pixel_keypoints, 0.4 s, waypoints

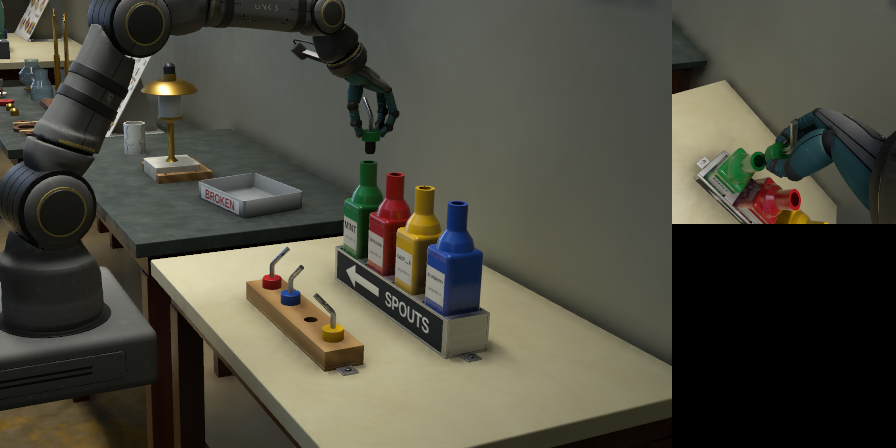R 54 -153 1587, -3 96 29, 86 -13 49, 23, tips 12 22 104, 18 56 105, 3 58 105. Base. Camera 576, 2 -96 -29

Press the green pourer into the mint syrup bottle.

R535251500525363503540361498t502521493i499486496m501492497 B500500500
